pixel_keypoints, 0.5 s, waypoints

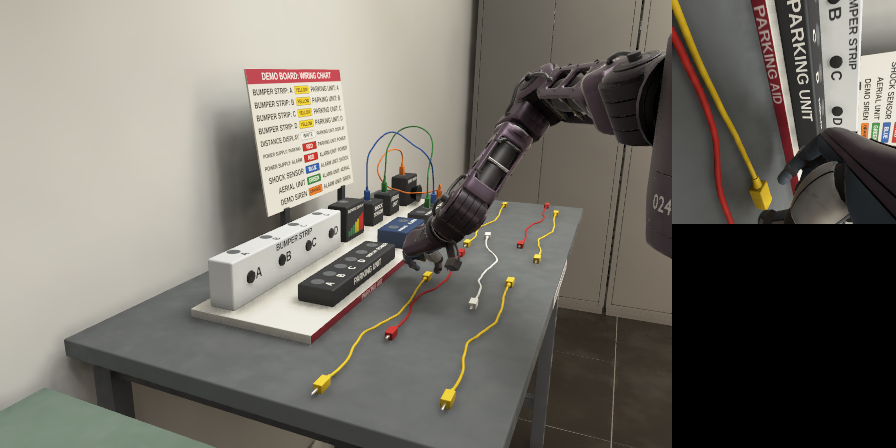R 177 86 1105, 31 59 74, -89 -9 45, 16, tips 13 19 105, 13 59 105, 5 36 62, -9 34 55, -18 33 50. Base. Camera 396, -1 -97 -26

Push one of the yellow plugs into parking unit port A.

R576520503598574501578571504t500500500i500500500m500500500l500500500 B500500500
